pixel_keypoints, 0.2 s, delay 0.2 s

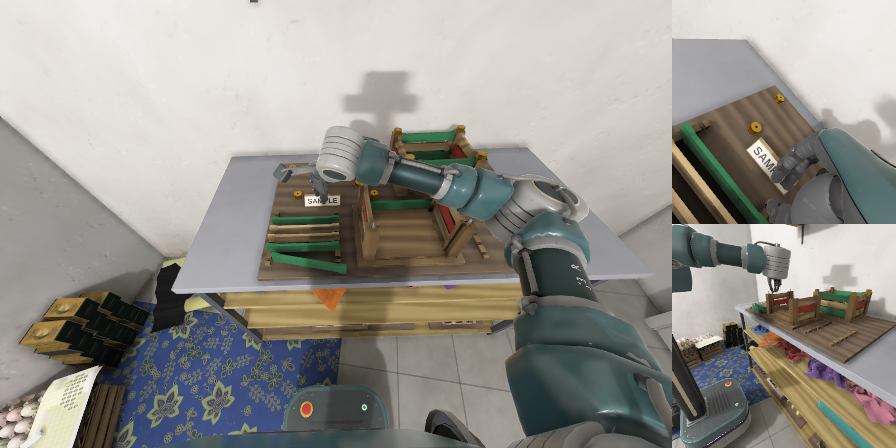R -38 -75 592, 1 60 80, -33 -76 57, 15, tips 15 32 124, 23 62 125, 7 62 125, -10 40 66, -22 40 59. Base. Camera 1356, -2 -63 -78

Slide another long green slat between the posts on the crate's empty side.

R460429594467482585467470576t500500500i500500500m500500500r500500500l500500500 B500500500
